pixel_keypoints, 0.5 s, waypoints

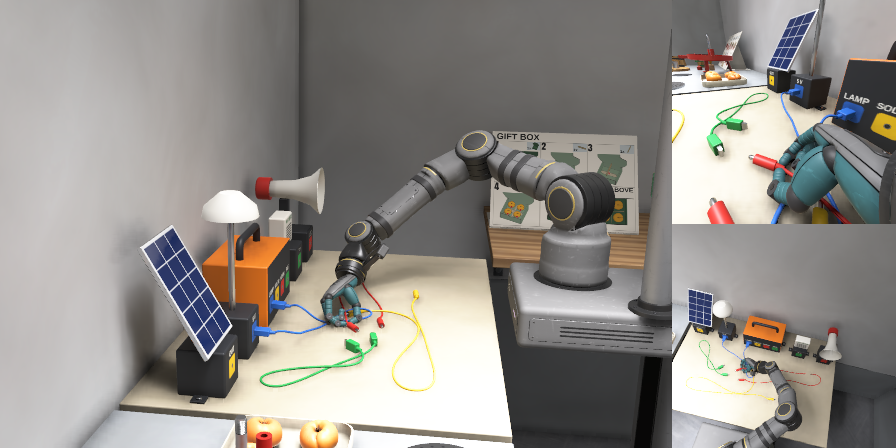R 22 203 1549, 29 88 -38, -89 10 -45, 0, tips 15 29 91, 16 46 92, 6 37 62. Base. Camera 579, 1 -97 -25

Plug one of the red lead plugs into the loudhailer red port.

R493564498515645498506647498t503522486i505479484m500500496 B500500500
